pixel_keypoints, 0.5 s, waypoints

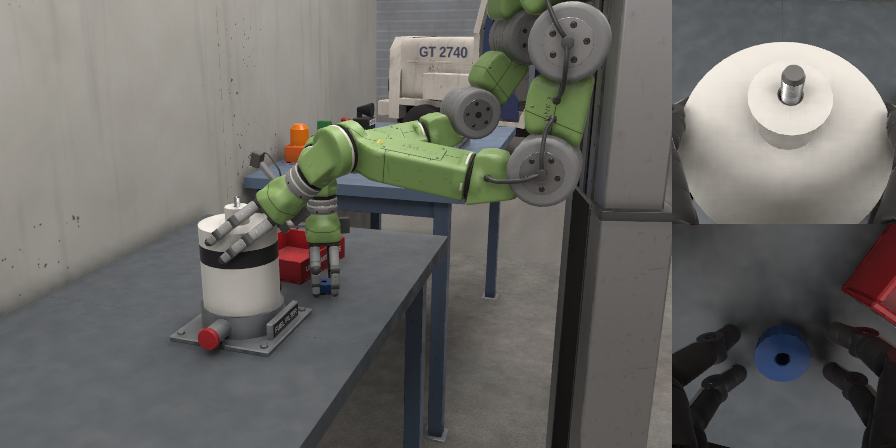R -24 118 1381, 2 96 28, -8 -28 96, 63, tips 18 -40 147, 18 39 146, -18 40 147, -18 -40 147. L -167 21 1183, -70 55 46, 36 -28 89, 126, tips 18 75 145, 18 -69 146, -18 -69 147, -18 72 146. Base. Camera 524, -1 -96 -28

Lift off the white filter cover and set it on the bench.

R483433487481530488483511489i500500500m500500500r500499500 L448405485420452482382482490t500461506i500556502m500566496r500432497 B499500500
